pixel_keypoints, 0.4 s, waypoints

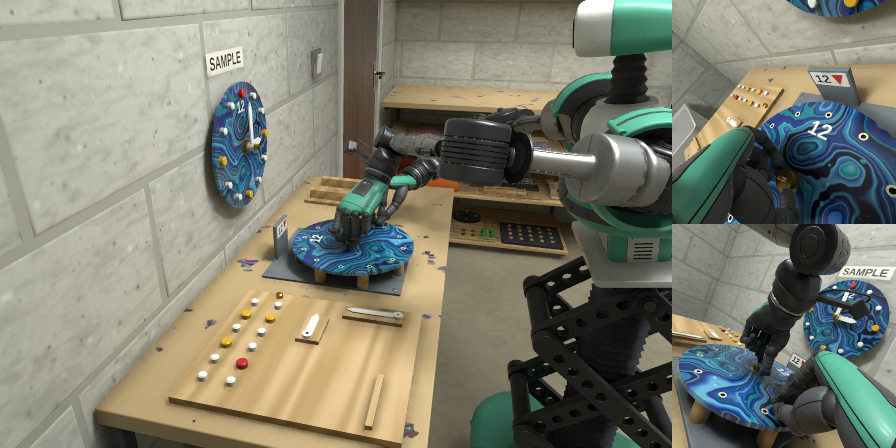R 99 -11 1145, -38 91 -15, -73 -40 -55, 0, tips 15 42 124, 22 49 125, 4 49 125, -13 50 122, -29 90 109. L 35 34 1066, -1 90 43, 68 -31 67, 17, tips 17 -25 106, 17 -70 107, 6 -43 74, -10 -40 66, -21 -39 60. Base. Camera 528, 0 -91 -42

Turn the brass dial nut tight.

R559425502544497503539493503t501505498i499494498m500498499r500499500l501500500 L517447504515520507517532499t500500500i500500500m500500500r500500500l500500500 B500500500
